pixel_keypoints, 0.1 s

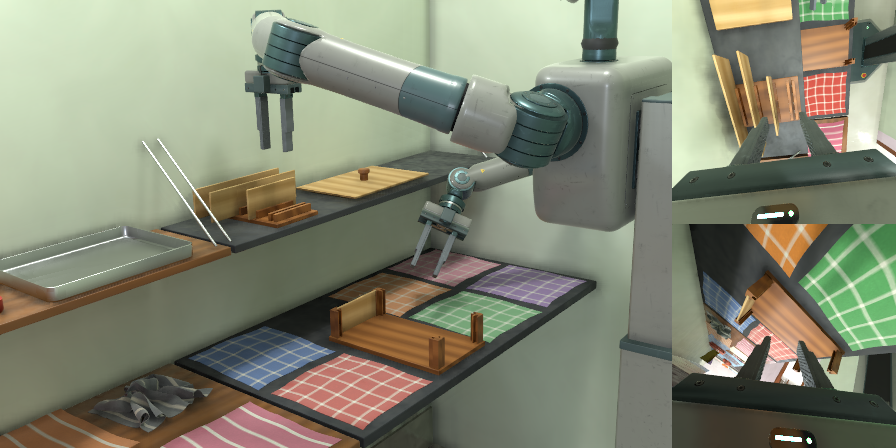R 226 110 2038, -40 84 -36, 91 40 -9, 49. L -134 -178 1810, 4 96 27, 78 14 -61, 57. Base. Camera 816, -4 -96 -27

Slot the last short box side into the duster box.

R605495504579551505607567512 L436309505451390506428386504 B500500500
